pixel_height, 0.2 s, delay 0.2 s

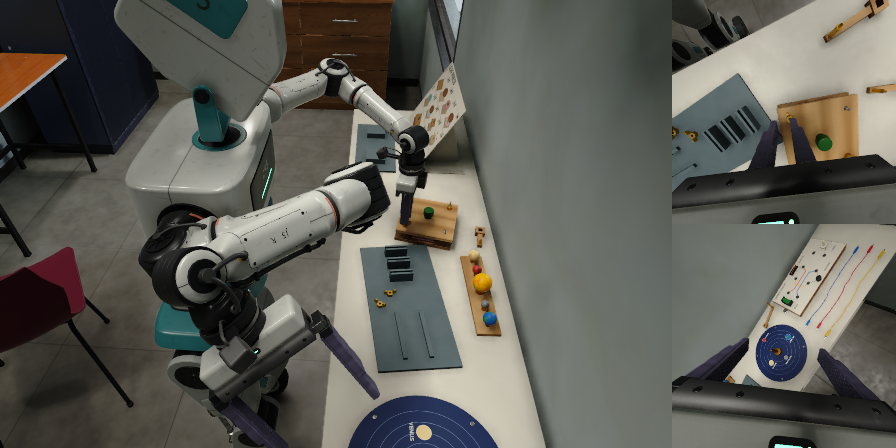R -17 583 283, 54 82 -20, -82 45 -36, 128. L 198 898 1036, 1 100 -1, 33 0 94, 23. Base. Camera 986, 0 67 75, 100 1 0

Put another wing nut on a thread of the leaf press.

R324417403 L403222111499404501501
